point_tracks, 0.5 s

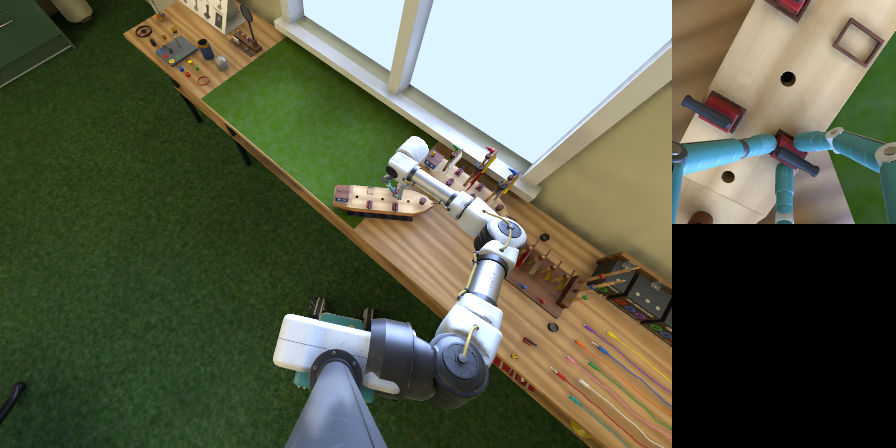R 245 -129 1225, 1 34 94, 8 -94 34, 17, tips 0 -14 199, 13 8 199, -13 8 199. Base. Camera 1194, 0 -36 -93
0: (400.9, 177.2, 1.112)
1: (395.1, 195.5, 1.219)
2: (395.2, 187.3, 1.231)
3: (0.000, -0.014, 0.199)
4: (0.013, 0.008, 0.199)
5: (-0.013, 0.008, 0.199)
base: (0.000, 0.000, 0.000)

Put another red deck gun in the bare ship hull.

0: (401.2, 177.4, 1.112)
1: (395.3, 196.4, 1.218)
2: (395.4, 186.9, 1.232)
3: (0.000, -0.017, 0.199)
4: (0.016, 0.010, 0.200)
5: (-0.017, 0.010, 0.200)
